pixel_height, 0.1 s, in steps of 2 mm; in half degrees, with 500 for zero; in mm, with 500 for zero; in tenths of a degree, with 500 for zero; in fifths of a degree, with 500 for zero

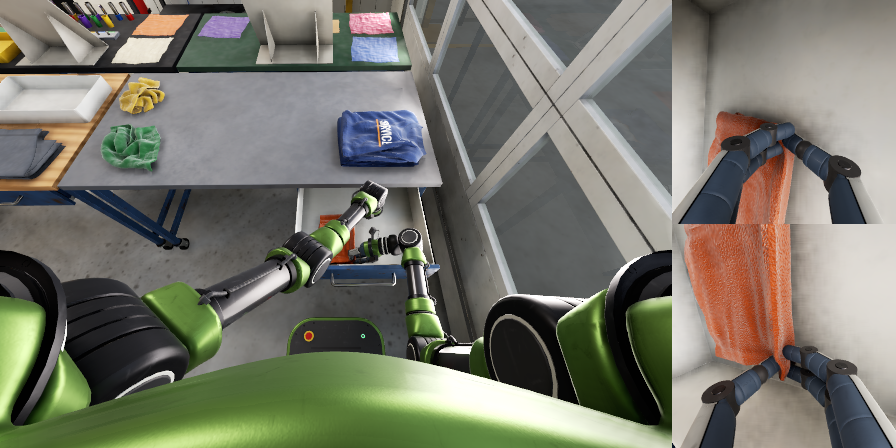R 70 867 309, -50 87 2, 87 50 1, 1, tips 0 -11 145, 12 7 146, -12 7 147. L 73 862 498, -49 84 22, 87 50 2, 0, tips 0 7 144, 12 2 144, -12 -7 146. Base. Head 0 62. Camera 1547, 0 88 47, 100 0 0

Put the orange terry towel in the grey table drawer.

R354257340500500500499t500524486i500481490m500480490 L353214342500500500500t500477487i500513493m500519490 B500500500 E501500
